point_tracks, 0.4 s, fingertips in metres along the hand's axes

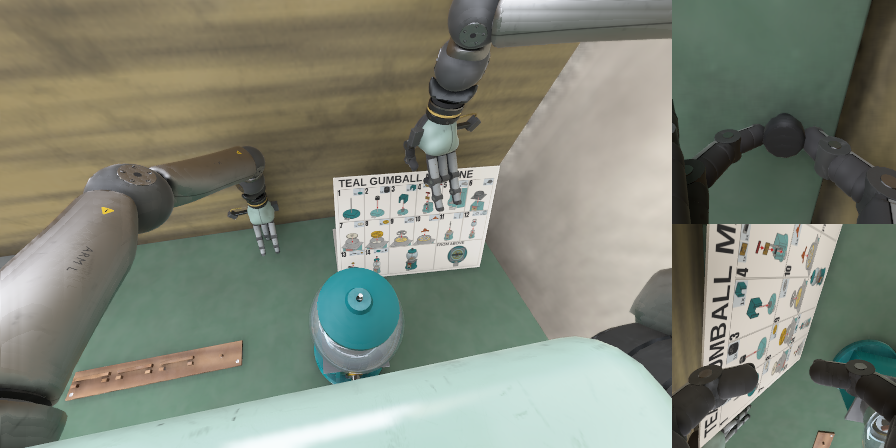R 192 -110 574, -1 60 80, 40 74 -55, 33, tips 0 -26 129, 23 98 133, 0 24 131, -23 100 132. L -231 23 857, 0 60 80, -22 -78 59, 23, tips 0 21 145, 23 -84 143, 0 -19 146, -23 -85 141. Base. Camera 731, 0 -60 -80
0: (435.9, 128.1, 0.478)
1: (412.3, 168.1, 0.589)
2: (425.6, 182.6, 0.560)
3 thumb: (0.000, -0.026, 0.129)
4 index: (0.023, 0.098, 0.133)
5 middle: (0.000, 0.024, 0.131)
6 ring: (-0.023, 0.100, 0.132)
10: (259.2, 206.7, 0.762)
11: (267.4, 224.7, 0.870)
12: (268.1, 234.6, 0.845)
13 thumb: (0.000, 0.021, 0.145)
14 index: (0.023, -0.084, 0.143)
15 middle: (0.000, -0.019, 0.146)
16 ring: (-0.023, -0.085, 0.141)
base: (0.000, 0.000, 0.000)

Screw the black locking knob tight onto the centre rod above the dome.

0: (435.9, 128.1, 0.478)
1: (412.3, 168.2, 0.588)
2: (425.6, 182.6, 0.560)
4 index: (0.023, 0.102, 0.129)
6 ring: (-0.023, 0.104, 0.128)
10: (255.1, 196.3, 0.703)
11: (264.8, 218.8, 0.807)
12: (264.6, 225.6, 0.791)
13 thumb: (0.000, 0.006, 0.139)
14 index: (0.023, -0.089, 0.140)
15 middle: (0.000, 0.004, 0.136)
16 ring: (-0.023, -0.078, 0.144)
